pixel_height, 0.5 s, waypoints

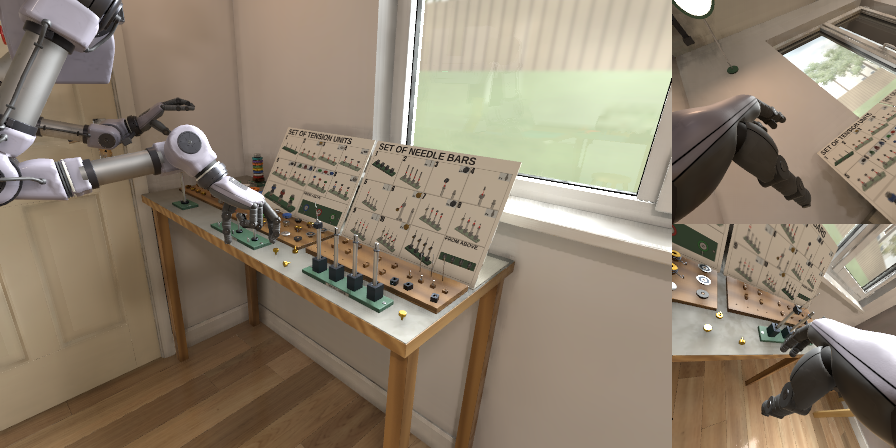R -182 323 767, 3 100 -8, 99 -2 11, 78, tips 16 2 125, 25 93 126, 5 96 126, -11 40 66, -27 37 60. L -488 146 1285, 85 37 38, -39 92 -2, 96, tips 15 12 123, 26 -105 124, 5 -106 125, -16 -106 122, -40 -102 103. Base. Camera 434, 0 35 94, 100 -1 0

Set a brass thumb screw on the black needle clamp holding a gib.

R267228087505446505463t499518500i498480500m500479500r500500500l500500499 L184123288500500500500t500500500i500500500m500500500 B500500500
